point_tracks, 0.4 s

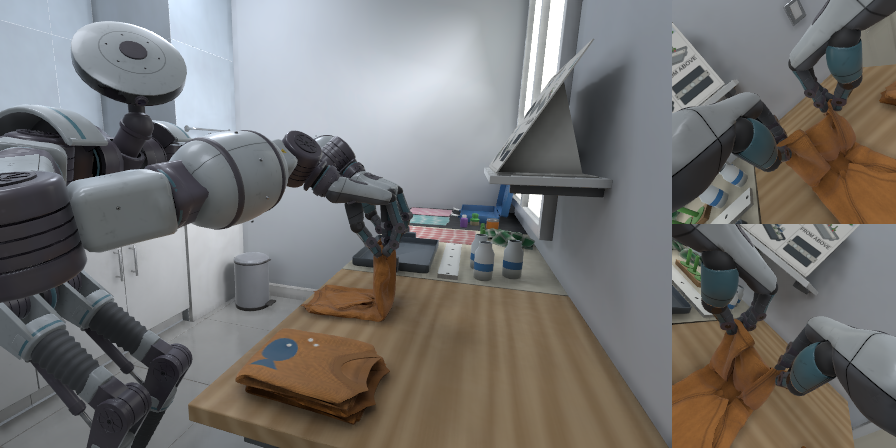R 96 47 784, 29 94 16, 96 -30 0, 0, tips 22 46 153, 31 65 156, 6 63 154. L 130 24 904, 26 97 4, -77 18 61, 0, tips 22 -51 152, 27 -71 155, 7 -68 153. Base. Camera 358, 1 -98 -19
0: (365.3, 190.3, 0.764)
1: (376.9, 247.2, 0.784)
2: (386.1, 244.3, 0.784)
3: (0.022, 0.046, 0.153)
4: (0.031, 0.065, 0.156)
5: (0.006, 0.063, 0.154)
10: (376.9, 184.3, 0.900)
11: (385.9, 233.7, 0.911)
12: (393.1, 232.3, 0.898)
13: (0.022, -0.051, 0.152)
14: (0.027, -0.071, 0.155)
15: (0.007, -0.068, 0.153)
base: (0.000, 0.000, 0.000)

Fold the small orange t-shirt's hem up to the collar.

0: (351.4, 200.7, 0.776)
1: (366.1, 256.1, 0.793)
2: (375.1, 252.8, 0.793)
3: (0.026, 0.080, 0.138)
4: (0.028, 0.040, 0.143)
5: (0.007, 0.053, 0.149)
10: (364.9, 193.1, 0.911)
11: (376.8, 241.3, 0.920)
12: (383.7, 239.7, 0.907)
13: (0.025, -0.079, 0.139)
14: (0.029, -0.048, 0.145)
15: (0.007, -0.058, 0.149)
